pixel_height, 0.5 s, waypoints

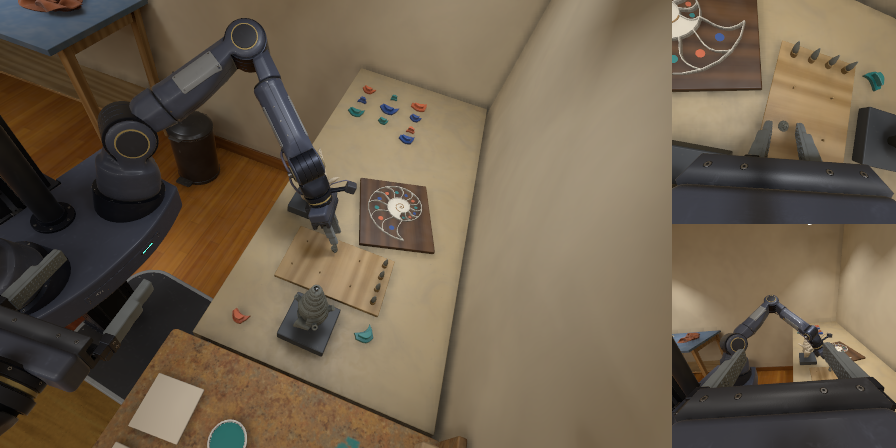R -238 434 215, 27 7 96, 96 2 -27, 110. L 108 800 565, 42 88 -22, -21 -15 -97, 33. Base. Camera 875, 11 79 60, 99 -14 0

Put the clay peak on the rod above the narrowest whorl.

R098275440500500500500 L335245031501502500500 B500500500
